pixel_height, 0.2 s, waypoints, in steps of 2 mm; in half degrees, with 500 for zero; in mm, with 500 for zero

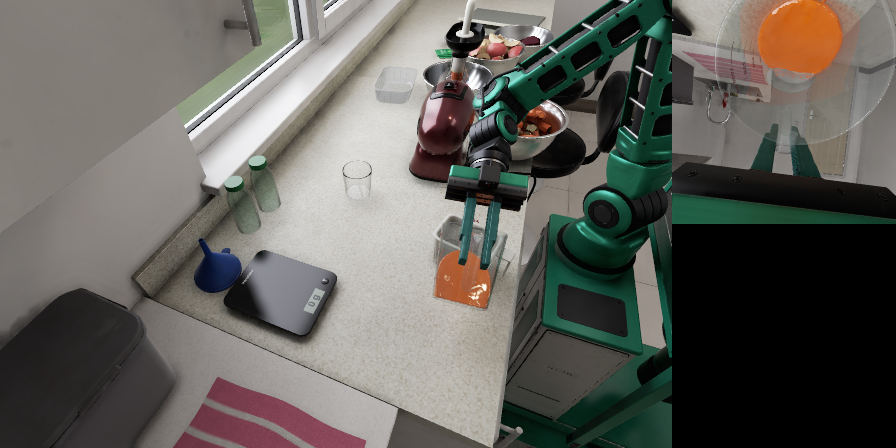R 190 478 355, -32 24 -92, 94 0 -33, 22. Camera 1603, -5 73 68, 100 7 0

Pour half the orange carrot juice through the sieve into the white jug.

R475251566494500503478
